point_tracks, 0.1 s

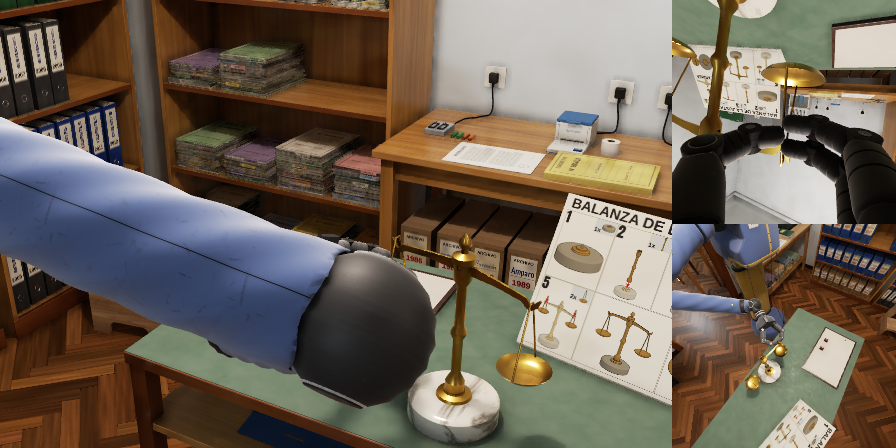R 86 68 1234, 77 3 64, -61 -26 75, 0, tips 0 -11 158, 15 8 160, -15 8 160. Base. Camera 1670, 0 -91 -41
0: (330.7, 266.0, 1.157)
1: (392.8, 267.0, 1.226)
2: (384.5, 263.3, 1.241)
3: (0.000, -0.011, 0.158)
4: (0.015, 0.008, 0.160)
5: (-0.015, 0.008, 0.160)
base: (0.000, 0.000, 0.000)

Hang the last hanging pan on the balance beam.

0: (332.0, 273.5, 1.160)
1: (393.6, 274.2, 1.230)
2: (385.2, 270.4, 1.245)
3: (0.000, -0.008, 0.156)
4: (0.015, 0.005, 0.159)
5: (-0.015, 0.006, 0.158)
